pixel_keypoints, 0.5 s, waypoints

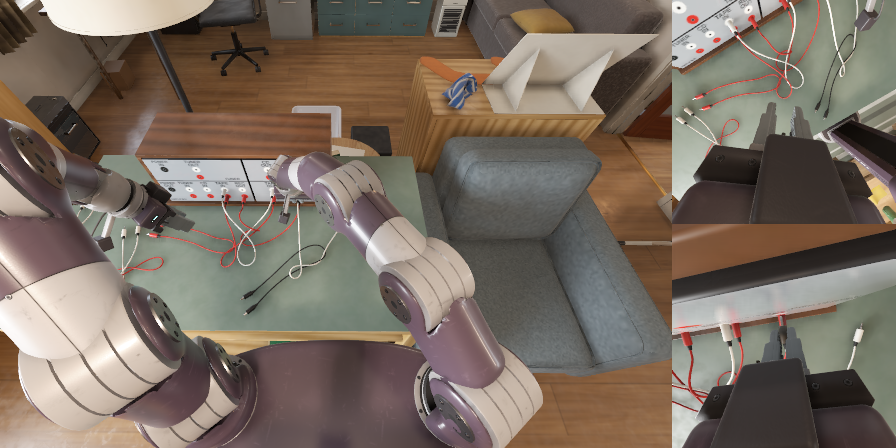R -113 -78 898, 0 16 99, 100 0 0, 11. L -338 -6 664, 25 27 93, 76 54 -36, 24. Base. Head 0 55. Camera 784, 0 -56 -83

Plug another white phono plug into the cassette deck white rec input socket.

R455438504458456504464456504 L300467500 B500500500
